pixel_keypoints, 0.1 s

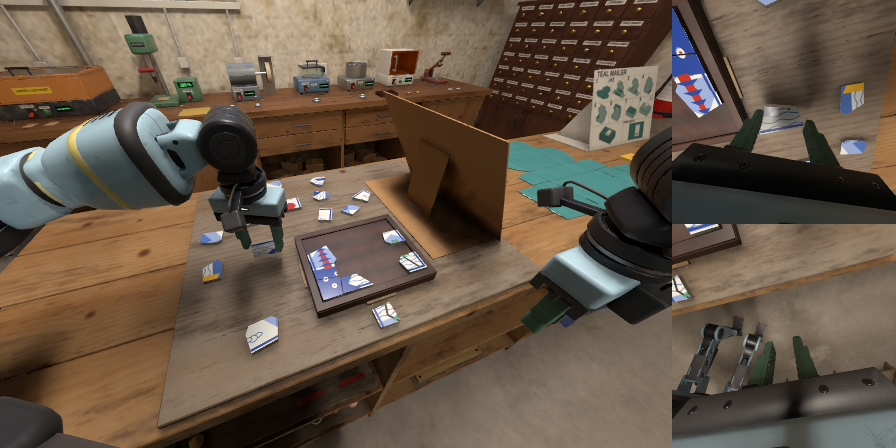R 272 121 293, 0 75 66, 94 -23 26, 25. L -145 38 443, -1 73 68, -99 -8 7, 56. Base. Head 10 41. Camera 388, 0 -75 -66

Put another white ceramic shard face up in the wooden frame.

R781547501 L427452483422532466456524505 B500500500
